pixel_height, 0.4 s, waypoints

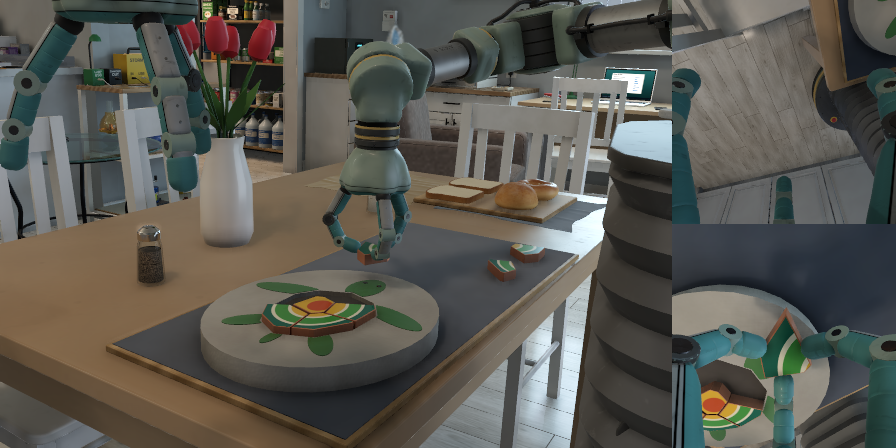R 56 287 903, 0 100 0, 96 0 -28, 33, tips 0 -24 132, 21 12 132, -22 12 132. L -143 83 489, 0 100 0, 40 0 92, 142, tips 0 82 147, 71 -41 147, -71 -41 147. Base. Camera 360, 1 26 97, 100 -2 0

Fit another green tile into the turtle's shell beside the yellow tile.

R345262073499592500485t500504498i493496497m507497497 B500500500
